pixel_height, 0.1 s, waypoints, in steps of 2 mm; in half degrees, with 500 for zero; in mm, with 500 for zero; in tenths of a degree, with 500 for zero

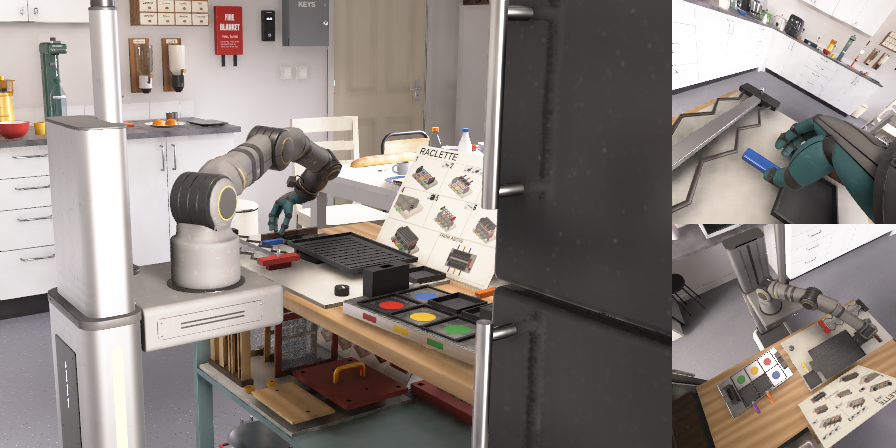R -146 492 2135, -29 94 -19, -55 0 83, 27, tips 13 20 105, 20 59 105, 5 58 105. Base. Camera 1409, 0 22 98, 100 0 0

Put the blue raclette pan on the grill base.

R277234451500500500501t500500500i500500500m500500500 B500500500
